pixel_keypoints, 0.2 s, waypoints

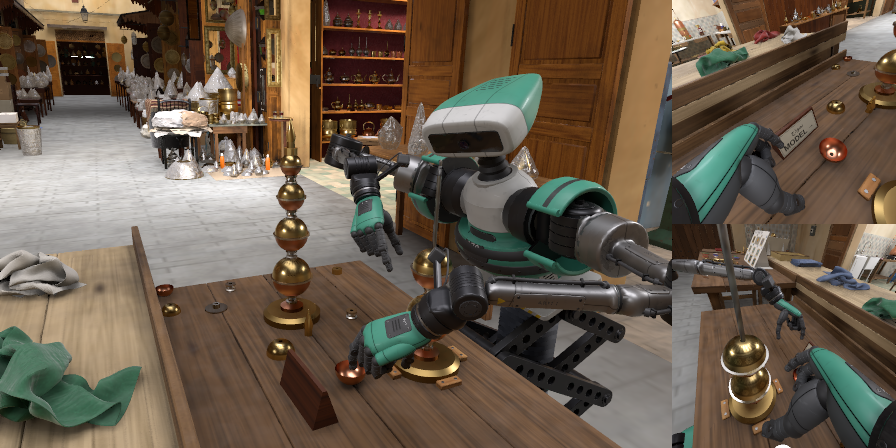R 120 69 1055, 45 89 12, -33 28 -90, 54, tips 15 -1 125, 15 94 126, 6 43 73, -10 40 63, -21 39 57. L 74 235 851, -5 75 66, 100 0 8, 50, tips 15 -2 125, 15 -91 126, 7 -44 74, -10 -40 66, -21 -39 59. Base. Camera 578, 2 -96 -29

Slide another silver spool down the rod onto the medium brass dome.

R523489549554550546543571546t500500500i500500500m500500502r500500502l501500501 L550639500562705500524706500t500500500i500500500m500500500r500500500l500500500 B500500500
